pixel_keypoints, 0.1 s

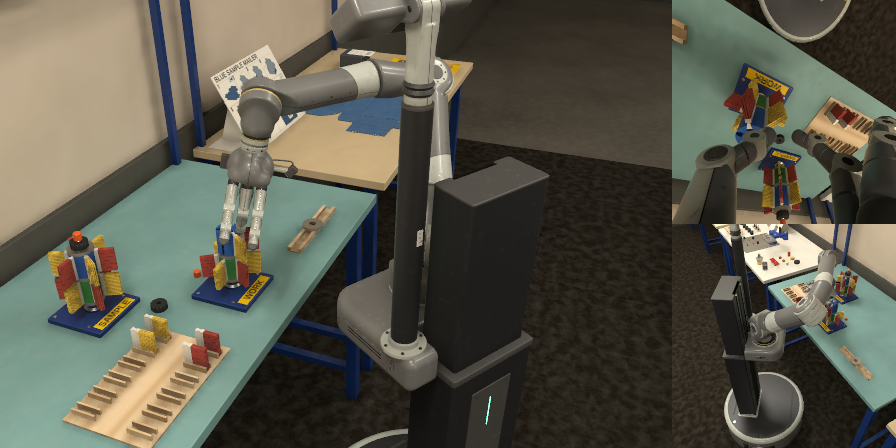R -212 -6 1501, -20 89 40, 6 42 -90, 20, tips 0 -23 176, 30 118 163, 0 21 178, -30 124 158. Base. Camera 986, -1 -86 -51

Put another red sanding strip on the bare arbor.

R404444474398512478394525473t500500500i500506495m500500500r500500500 B500500500
